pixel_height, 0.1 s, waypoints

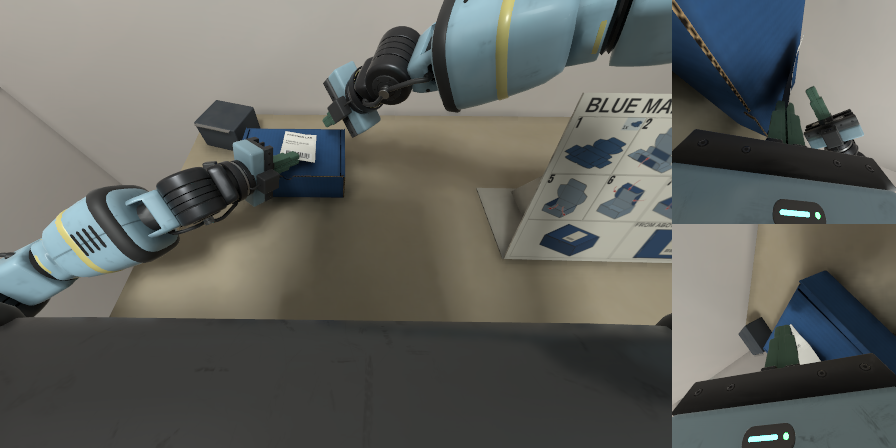R -14 318 457, -48 73 49, 52 68 -52, 0. L -93 341 361, 58 33 74, 20 -94 27, 0. Base. Head 1 60. Camera 446, 0 86 51, 100 0 0

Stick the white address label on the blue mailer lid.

R311123117500500500502 L291158105500500500502 B500500500 E503499
